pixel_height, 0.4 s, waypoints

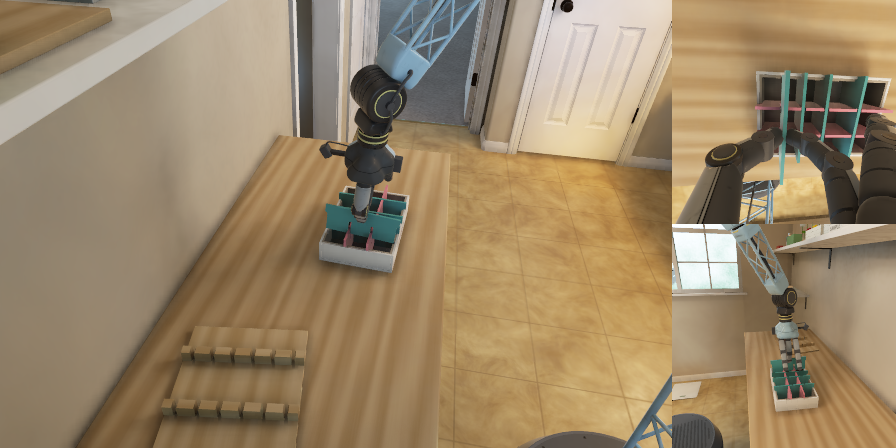R 70 632 903, -4 100 9, 26 -7 96, 0, tips 0 -12 175, 30 111 168, 0 10 177, -30 125 156. Base. Camera 757, 1 60 80, 100 -2 0

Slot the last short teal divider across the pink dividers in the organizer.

R363212121499500500500t500516492i500500500m500475487r500500501 B501500500
